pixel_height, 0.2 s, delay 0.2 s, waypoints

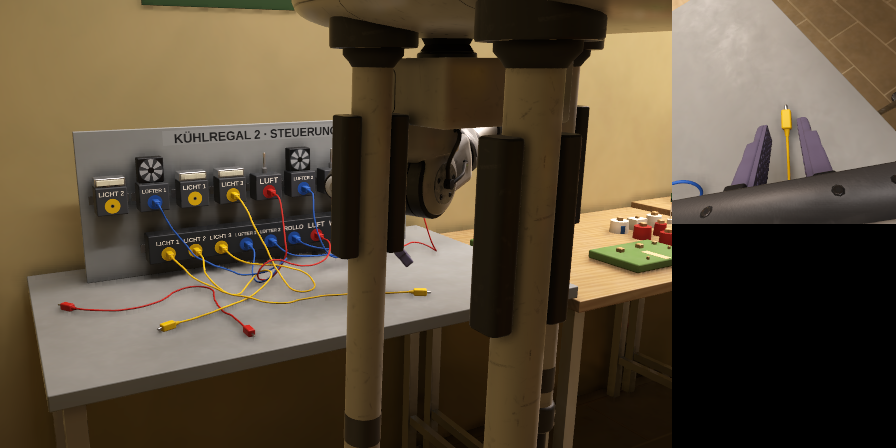R 153 420 1402, 64 77 3, 6 -2 -100, 28. Base. Camera 508, 0 24 97, 100 0 0

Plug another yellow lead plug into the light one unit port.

R407262078500500500500 B500500500
